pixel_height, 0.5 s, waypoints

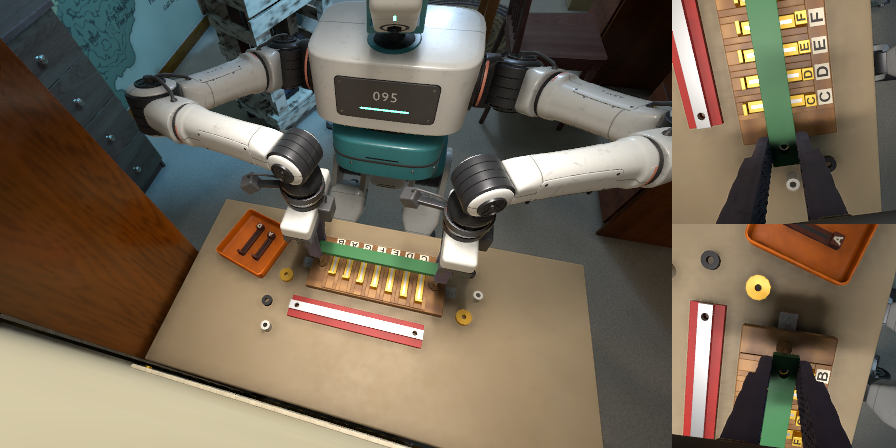R -82 609 325, 0 100 0, 25 0 97, 24. L 157 609 262, 0 100 0, 26 0 97, 24. Base. Camera 715, -6 85 52, 100 7 0

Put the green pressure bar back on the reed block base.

R318248086500500500476 L440273087500500500476
